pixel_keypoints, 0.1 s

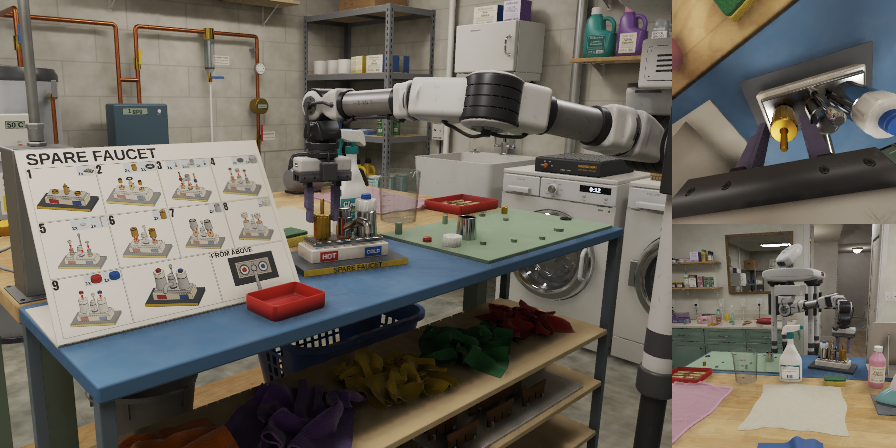R -29 -17 1232, -1 98 21, 93 -7 37, 43. Base. Camera 1208, 1 -98 -21

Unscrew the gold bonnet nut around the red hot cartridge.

R486400500469487501501485499 B500500500
